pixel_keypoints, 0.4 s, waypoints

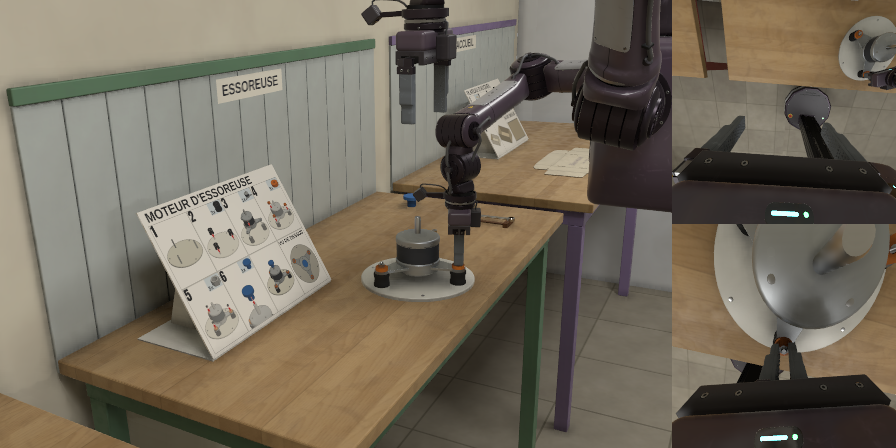R 272 75 1539, 4 95 31, 18 -31 93, 12. L 138 -177 1080, 4 95 30, 51 -28 81, 110. Base. Camera 619, -3 -95 -31

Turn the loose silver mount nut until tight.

R622472499621555495621543504 L588210500604320500569339500 B500500500
